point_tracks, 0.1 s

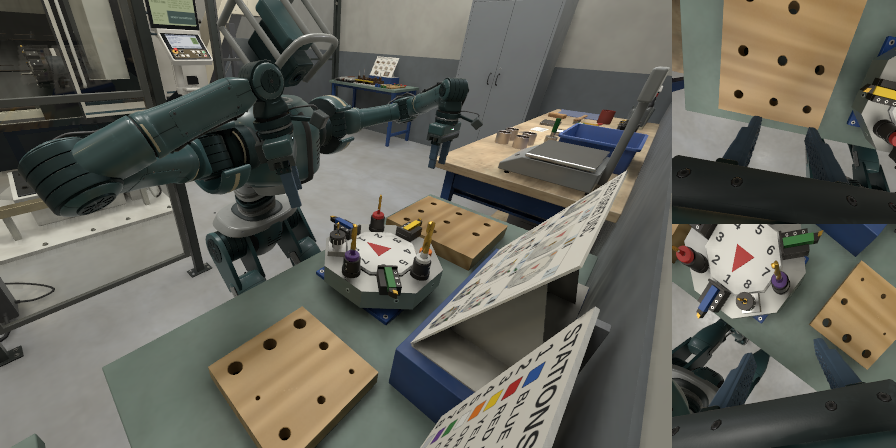R -82 -64 619, 21 83 52, 9 51 -85, 70. L 317 -193 957, -5 86 52, -71 34 -62, 53. Base. Camera 1350, 4 -86 -51
0: (276.4, 133.0, 0.556)
1: (295.2, 182.4, 0.657)
2: (293.9, 201.4, 0.581)
10: (445.2, 121.8, 0.895)
11: (430.3, 163.7, 0.935)
12: (442.0, 158.8, 0.980)
base: (0.000, 0.000, 0.000)

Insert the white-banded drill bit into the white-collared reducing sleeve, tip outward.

done
